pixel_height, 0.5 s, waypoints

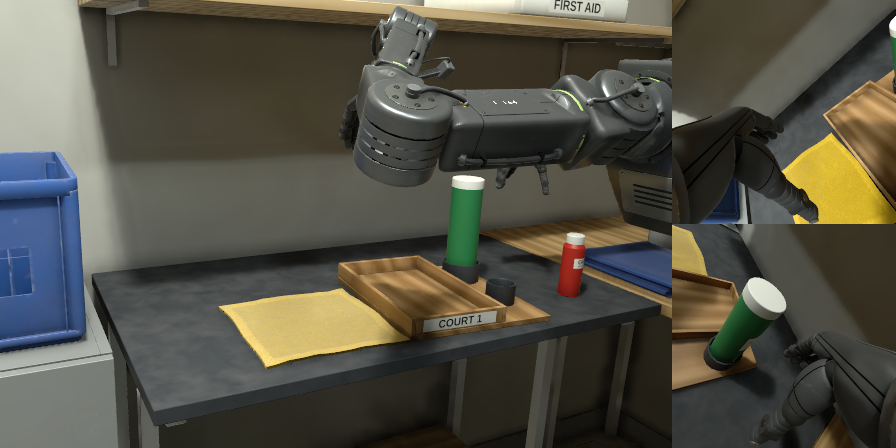R 405 254 1352, 0 100 1, -86 -1 51, 81, tips 12 -10 103, 18 88 104, 3 88 105, -11 89 103, -23 84 88. L 70 145 1071, 0 100 0, 46 0 -89, 81, tips 13 10 103, 18 -89 104, 3 -90 105, -11 -90 102, -24 -88 86. Base. Camera 468, 1 25 97, 100 -4 0

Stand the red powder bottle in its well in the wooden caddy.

R576220159499465500500t500500500i500500500m500501500l499502499 L374147322500500500500 B500500500
